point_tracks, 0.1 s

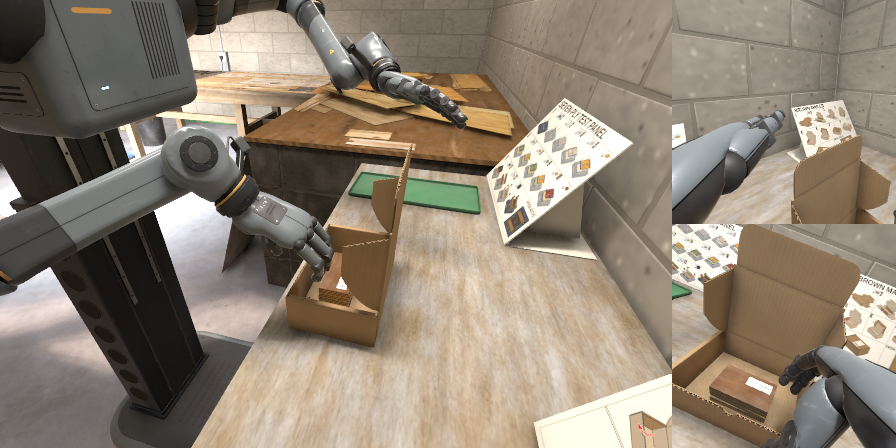R -61 50 539, 9 66 75, 94 18 -28, 68, tips 17 4 123, 27 88 124, 6 89 125, -16 89 121. L 115 -169 585, -19 97 -15, -81 -7 58, 28, tips 59 -103 74, 33 -143 96, 6 -153 102, -22 -144 97. Base. Camera 454, 0 -85 -53
0: (283.4, 202.3, 0.449)
1: (275.1, 247.7, 0.551)
2: (322.8, 258.6, 0.527)
3: (0.017, 0.004, 0.123)
4: (0.027, 0.088, 0.124)
5: (0.006, 0.089, 0.125)
6: (-0.016, 0.089, 0.121)
10: (408.2, 70.8, 0.603)
11: (386.2, 131.4, 0.599)
12: (410.7, 128.8, 0.571)
13: (0.059, -0.103, 0.074)
14: (0.033, -0.143, 0.096)
15: (0.006, -0.153, 0.102)
16: (-0.022, -0.144, 0.097)
base: (0.000, 0.000, 0.000)

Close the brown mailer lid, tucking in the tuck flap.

0: (265.8, 224.5, 0.414)
1: (264.6, 259.5, 0.525)
2: (314.2, 272.6, 0.500)
4: (0.027, 0.089, 0.124)
10: (401.6, 70.9, 0.569)
11: (381.7, 138.5, 0.578)
12: (405.4, 135.1, 0.546)
13: (0.058, -0.103, 0.074)
14: (0.033, -0.142, 0.097)
